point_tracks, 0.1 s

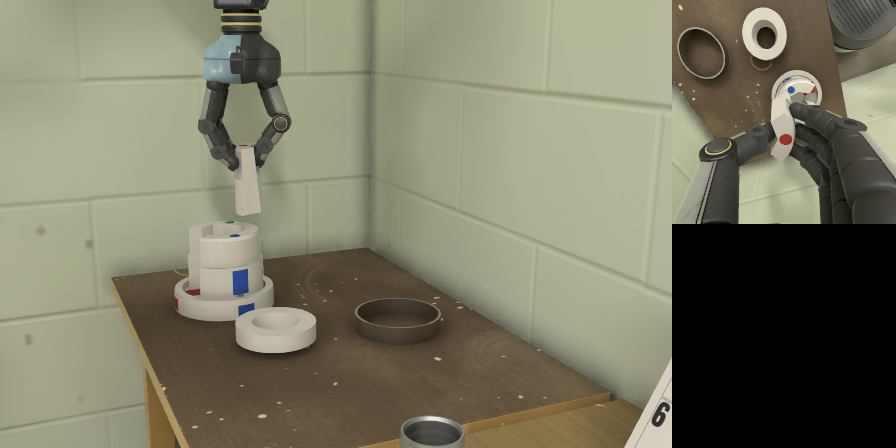R -138 -108 1191, 0 97 24, -100 0 2, 18, tips 0 -20 175, 30 14 178, 0 22 178, -30 14 178. Camera 1206, 0 -97 -24
0: (241.8, 71.2, 1.162)
1: (256.5, 151.7, 1.191)
2: (231.3, 151.6, 1.191)
3: (0.000, -0.020, 0.175)
4: (0.030, 0.014, 0.178)
5: (0.000, 0.022, 0.178)
6: (-0.030, 0.014, 0.178)

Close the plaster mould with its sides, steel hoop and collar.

0: (205.1, 71.8, 1.152)
1: (215.1, 152.7, 1.184)
2: (199.4, 153.1, 1.178)
3: (0.000, 0.004, 0.164)
4: (0.030, 0.000, 0.172)
5: (0.000, 0.009, 0.173)
6: (-0.030, 0.001, 0.172)
